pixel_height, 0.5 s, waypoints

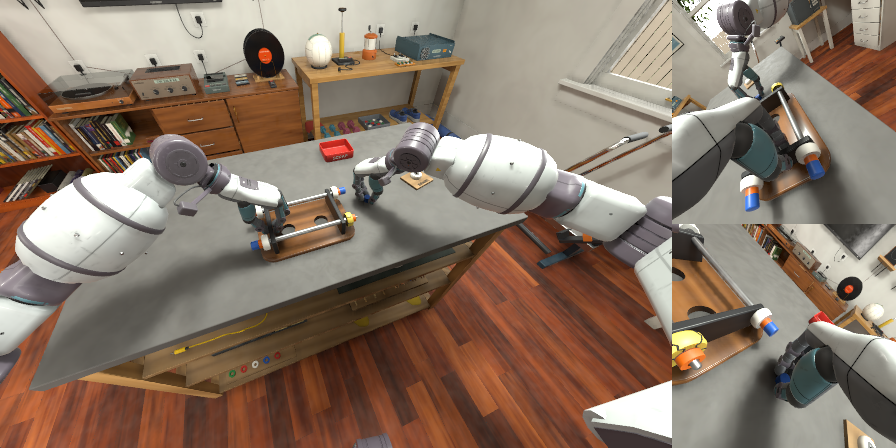R 102 497 542, 6 100 4, -65 0 76, 13, tips 21 39 153, 34 71 154, 8 73 155. L -174 458 379, 0 100 0, -94 0 -35, 5, tips 21 -45 152, 28 -71 154, 6 -72 154. Camera 519, 0 76 65, 100 0 0

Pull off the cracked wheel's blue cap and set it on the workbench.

R366196021500500500487t500507498i499497499m500497499 L269226061500500500495t505464483i500526487m500513494
